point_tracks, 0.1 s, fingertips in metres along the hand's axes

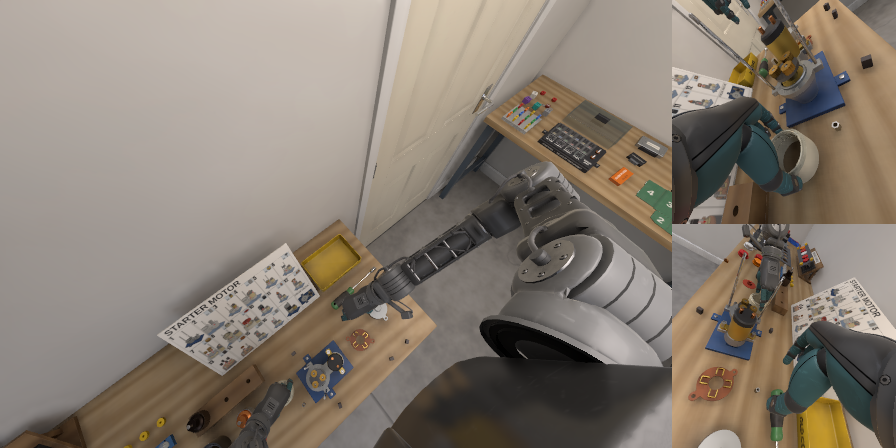R 61 277 813, 0 43 90, -93 33 -15, 36, tips 15 12 125, 15 81 126, 6 44 74, -10 40 66. L -175 544 830, -11 37 92, -52 77 -37, 43, tips 15 -8 124, 15 -88 126, 6 -44 65, -10 -42 57. Base. Camera 1026, 0 -43 -90
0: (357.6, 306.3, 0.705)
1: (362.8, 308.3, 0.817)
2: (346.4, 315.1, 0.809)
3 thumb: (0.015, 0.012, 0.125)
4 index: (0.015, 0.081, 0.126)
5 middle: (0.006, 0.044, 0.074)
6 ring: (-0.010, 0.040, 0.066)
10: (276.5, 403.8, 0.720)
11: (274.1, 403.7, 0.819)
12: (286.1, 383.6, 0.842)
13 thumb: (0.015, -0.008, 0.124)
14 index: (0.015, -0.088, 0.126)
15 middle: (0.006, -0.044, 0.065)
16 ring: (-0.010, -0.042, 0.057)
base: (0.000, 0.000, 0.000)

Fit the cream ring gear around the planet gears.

0: (357.5, 306.4, 0.705)
1: (362.7, 308.4, 0.817)
2: (346.4, 315.1, 0.809)
3 thumb: (0.015, 0.011, 0.125)
5 middle: (0.007, 0.044, 0.074)
10: (273.6, 406.6, 0.685)
11: (273.0, 403.7, 0.787)
12: (282.6, 387.6, 0.805)
13 thumb: (0.016, -0.031, 0.121)
14 index: (0.016, -0.065, 0.124)
15 middle: (0.006, -0.044, 0.063)
